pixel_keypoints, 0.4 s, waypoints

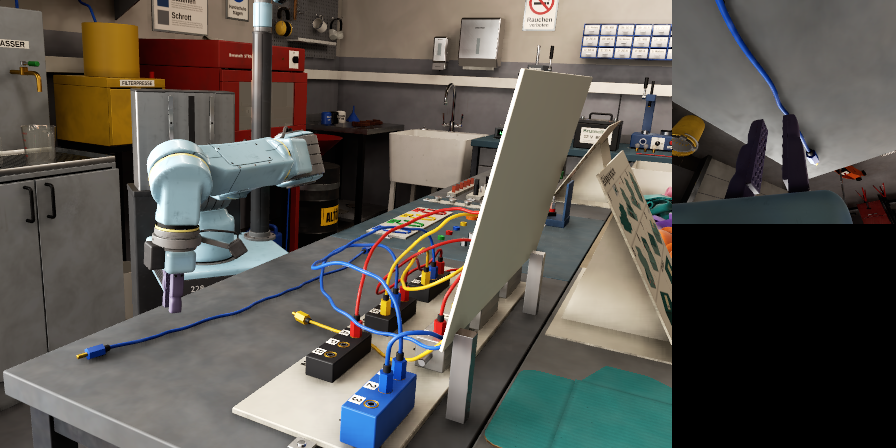R -242 118 904, -9 98 20, 57 21 -80, 16. Camera 393, 4 -97 -24

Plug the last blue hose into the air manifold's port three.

R341536511333645510342657511
